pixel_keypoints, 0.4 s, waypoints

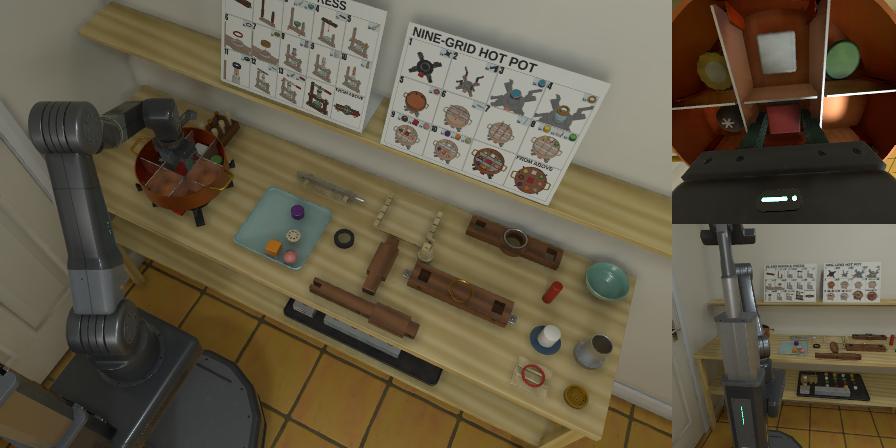R -442 -161 1532, 0 54 84, 89 38 -24, 48. Base. Camera 1336, 0 -53 -85

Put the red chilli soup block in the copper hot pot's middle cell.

R335368489336404490355416490 B500500500
